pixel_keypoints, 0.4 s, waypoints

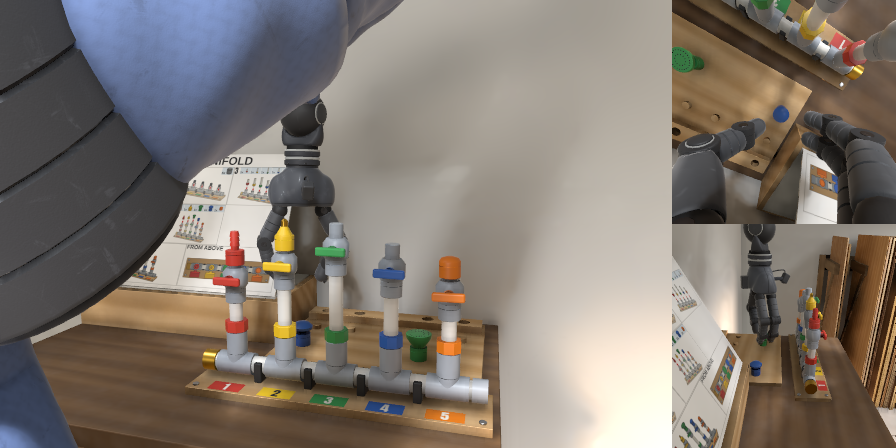R -60 80 888, -2 99 11, -99 -1 -13, 49, tips 0 -36 176, 15 35 178, -15 35 178. Camera 1168, -1 -99 -14

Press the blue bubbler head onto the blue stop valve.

R467516521486617523444617523t500500500i500500500m500500500
